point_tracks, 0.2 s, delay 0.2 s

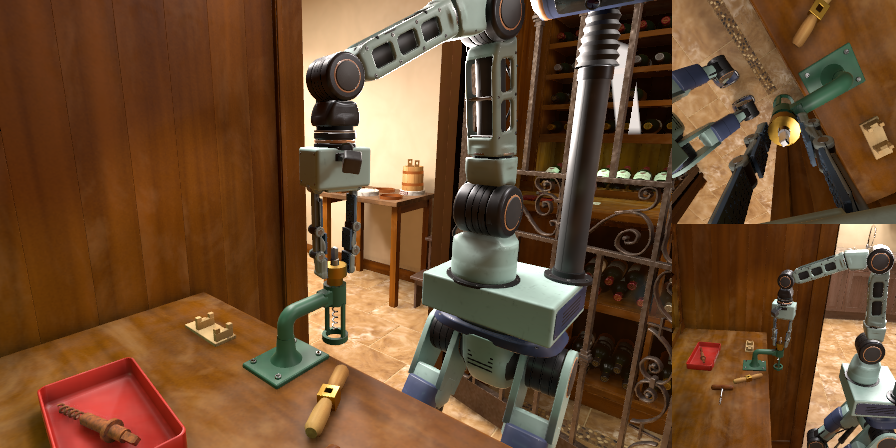R -2 60 641, 0 97 23, -85 12 -51, 38. Base. Camera 338, 0 -97 -23
0: (333.9, 186.7, 0.614)
1: (348.7, 257.3, 0.656)
2: (318.2, 263.4, 0.626)
base: (0.000, 0.000, 0.000)

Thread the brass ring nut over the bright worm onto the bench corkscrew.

0: (334.1, 187.3, 0.615)
1: (355.5, 263.4, 0.630)
2: (312.8, 258.5, 0.653)
